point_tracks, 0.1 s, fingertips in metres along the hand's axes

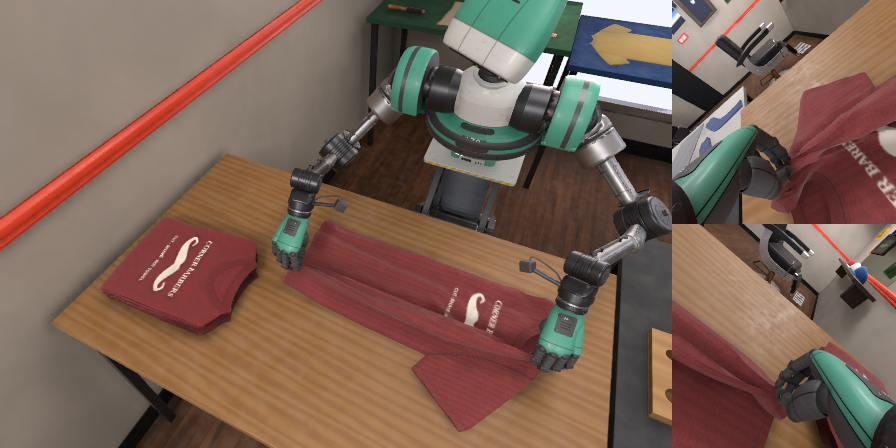R -98 99 1100, 4 65 76, -45 69 -57, 0, tips 18 47 120, 23 61 126, 4 57 124, -12 54 122, -28 57 109. L 438 283 913, 3 66 75, 44 -68 58, 0, tips 17 -45 121, 20 -62 125, 5 -60 125, -13 -55 122, -28 -57 109. Base. Camera 1746, -3 -67 -74
0: (292.4, 231.6, 1.009)
1: (299.5, 258.1, 1.106)
2: (295.7, 263.8, 1.094)
3 thumb: (0.018, 0.047, 0.120)
4 index: (0.023, 0.061, 0.126)
5 middle: (0.004, 0.057, 0.124)
6 ring: (-0.012, 0.054, 0.122)
7 little: (-0.028, 0.057, 0.109)
10: (556.9, 327.0, 0.823)
11: (537.6, 349.4, 0.919)
12: (536.2, 357.5, 0.907)
13 thumb: (0.017, -0.045, 0.121)
14 index: (0.020, -0.062, 0.125)
15 middle: (0.005, -0.060, 0.125)
16 ring: (-0.013, -0.055, 0.122)
17 little: (-0.028, -0.057, 0.109)
base: (0.000, 0.000, 0.000)

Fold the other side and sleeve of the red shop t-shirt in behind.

0: (292.7, 231.1, 1.009)
1: (299.9, 257.6, 1.106)
2: (296.1, 263.2, 1.095)
3 thumb: (0.019, 0.070, 0.107)
4 index: (0.020, 0.041, 0.117)
5 middle: (0.004, 0.050, 0.120)
6 ring: (-0.012, 0.055, 0.122)
10: (557.1, 326.0, 0.823)
11: (537.8, 348.4, 0.919)
12: (536.4, 356.4, 0.907)
13 thumb: (0.019, -0.069, 0.108)
14 index: (0.020, -0.041, 0.117)
15 middle: (0.004, -0.051, 0.121)
